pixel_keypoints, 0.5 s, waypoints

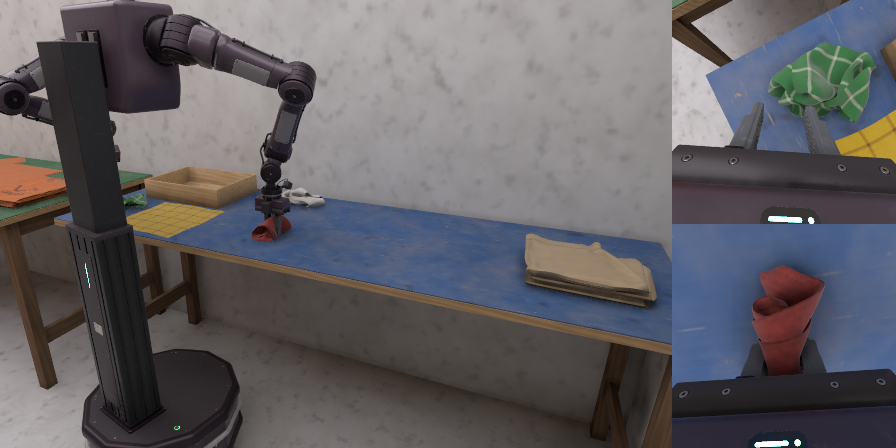R -212 25 1551, 0 94 34, 89 16 -42, 27. L -872 -184 1702, -33 71 62, 81 -12 57, 43. Base. Camera 576, 0 -94 -35

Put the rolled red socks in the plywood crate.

R433431490430482489439484492 L267386500276424500258426500 B500500500
